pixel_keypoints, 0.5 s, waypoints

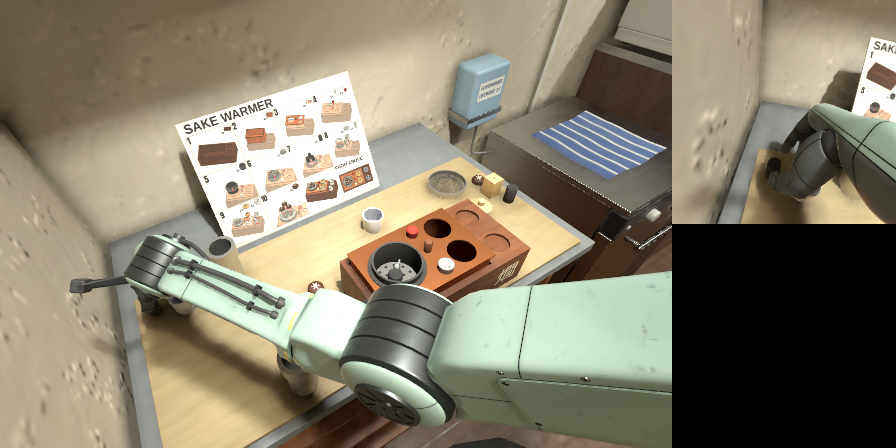R -360 133 704, -34 71 62, -25 -70 67, 21, tips 20 28 149, 20 84 150, 8 52 88, -13 48 79. Base. Camera 651, -7 -69 -72

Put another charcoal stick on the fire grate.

R316550517313621516315596515t500500500i500500500m500500501r500500502 B500500500
